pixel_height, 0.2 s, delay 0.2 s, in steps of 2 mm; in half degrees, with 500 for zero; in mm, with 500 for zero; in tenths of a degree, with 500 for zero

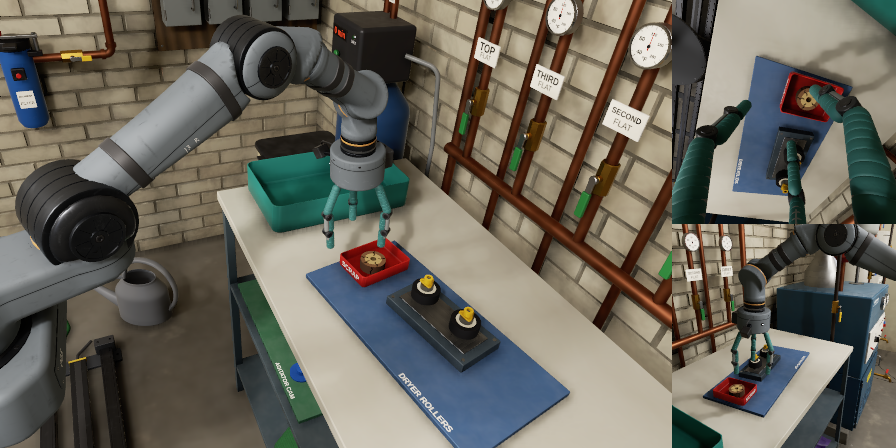R 78 615 825, 6 100 5, -5 -5 100, 100. Base. Camera 1602, 4 58 81, 100 -7 0

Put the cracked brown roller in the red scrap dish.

R327234509494501507500 B500500500
